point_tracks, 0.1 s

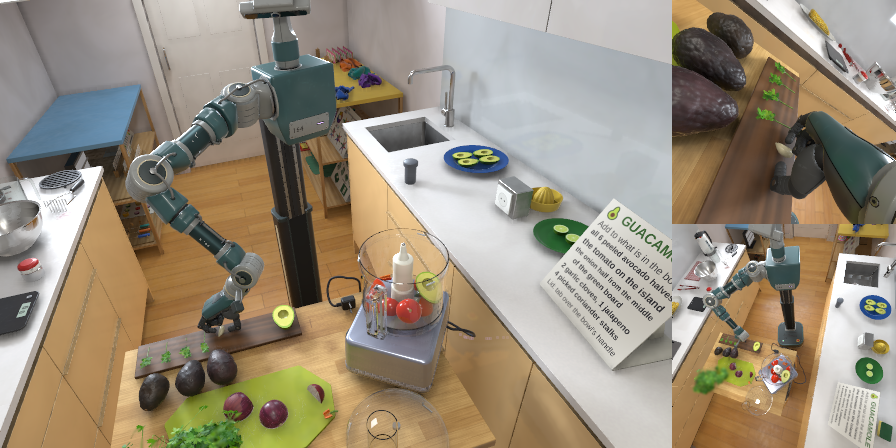R -310 297 1187, 8 83 56, -99 10 -1, 18, tips 17 24 107, 17 69 107, 6 44 74, -10 40 66, -22 39 60. Base. Camera 886, -7 -82 -56
0: (211.7, 299.2, 1.120)
1: (229.0, 330.3, 1.187)
2: (215.3, 331.7, 1.187)
3: (0.017, 0.024, 0.107)
4: (0.017, 0.069, 0.107)
5: (0.006, 0.044, 0.074)
6: (-0.010, 0.040, 0.066)
7: (-0.022, 0.039, 0.060)
base: (0.000, 0.000, 0.000)

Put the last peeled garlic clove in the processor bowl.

0: (211.8, 299.5, 1.120)
1: (228.6, 330.5, 1.187)
2: (216.0, 331.8, 1.187)
3: (0.018, 0.027, 0.106)
4: (0.017, 0.067, 0.107)
7: (-0.021, 0.040, 0.059)
